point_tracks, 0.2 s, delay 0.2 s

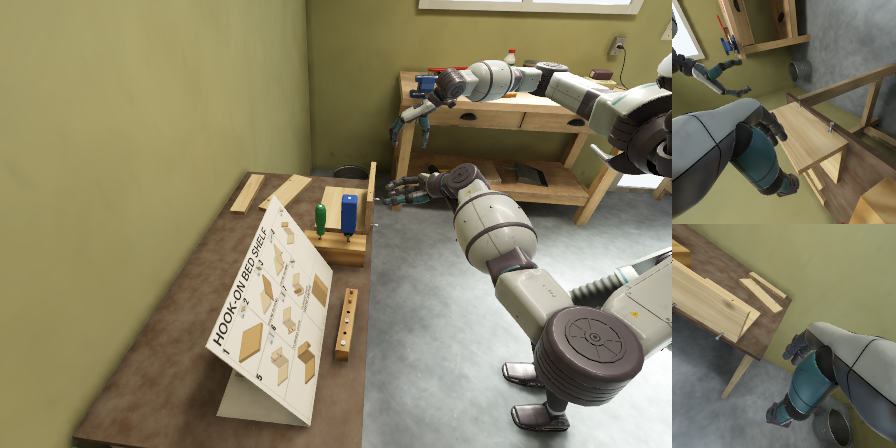R 290 -324 1313, -2 78 63, -99 -9 9, 90, tips 21 3 153, 30 113 155, 6 113 154. L 172 -87 1021, -90 20 40, -27 45 -85, 65, tips 21 -14 153, 30 -99 155, 6 -100 155. Base. Camera 727, 1 -78 -62
0: (412.9, 111.4, 1.238)
1: (422.0, 142.3, 1.308)
2: (394.1, 140.3, 1.318)
3: (0.021, 0.003, 0.153)
4: (0.030, 0.113, 0.155)
5: (0.006, 0.113, 0.154)
10: (429.8, 185.3, 0.973)
11: (388.7, 200.3, 0.985)
12: (392.3, 189.9, 1.056)
13: (0.021, -0.014, 0.153)
14: (0.030, -0.099, 0.155)
15: (0.006, -0.100, 0.155)
base: (0.000, 0.000, 0.000)

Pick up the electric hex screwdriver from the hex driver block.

0: (413.0, 111.4, 1.238)
1: (422.2, 142.3, 1.308)
2: (394.0, 140.3, 1.318)
10: (422.5, 153.1, 0.884)
11: (383.7, 181.5, 0.912)
12: (387.3, 170.6, 0.977)
13: (0.022, -0.018, 0.153)
14: (0.030, -0.097, 0.155)
15: (0.006, -0.096, 0.155)
